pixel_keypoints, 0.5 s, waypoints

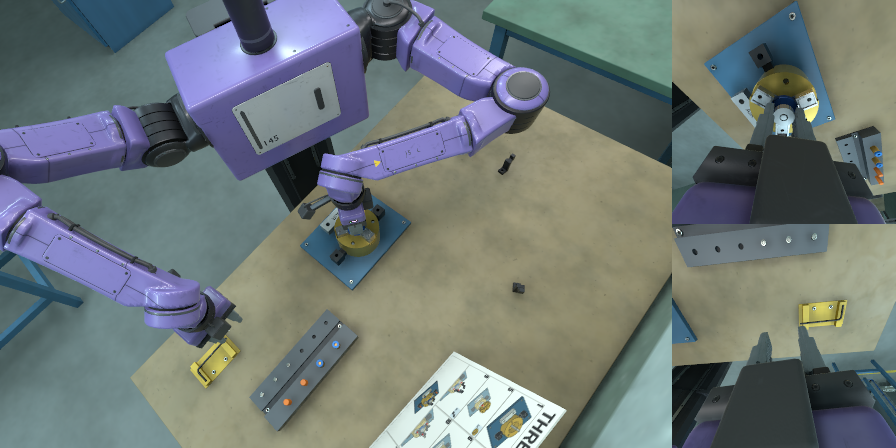R -221 207 796, 15 41 90, -60 76 -25, 40. L 42 -3 887, 15 41 90, 17 88 -44, 29. Base. Camera 898, -15 -41 -90

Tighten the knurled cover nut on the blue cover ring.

R363633500 L511460501515502510519491493 B500500500
